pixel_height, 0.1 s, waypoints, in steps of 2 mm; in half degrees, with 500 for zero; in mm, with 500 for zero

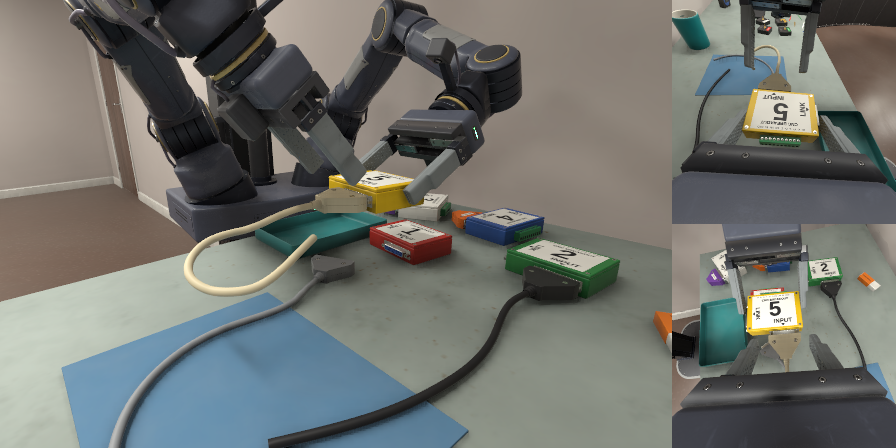R -8 64 399, 55 77 34, 53 0 -85, 72. L 55 97 460, -72 53 -45, -53 0 85, 102. Camera 1007, -1 31 95, 100 2 0

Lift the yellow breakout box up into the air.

R338184460500500500500 L383181455500500500490
